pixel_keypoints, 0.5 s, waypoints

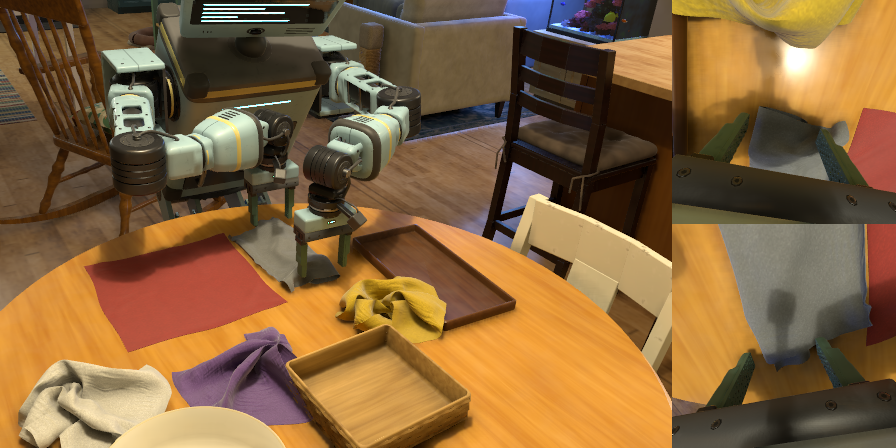R -145 -18 1488, -4 89 46, -86 20 -46, 74. L -27 80 1307, -6 88 46, -86 19 -47, 80. Base. Camera 717, 5 -88 -47

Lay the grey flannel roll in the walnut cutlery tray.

R435427507454493507416505507 L488495509463584509506566508 B500500500
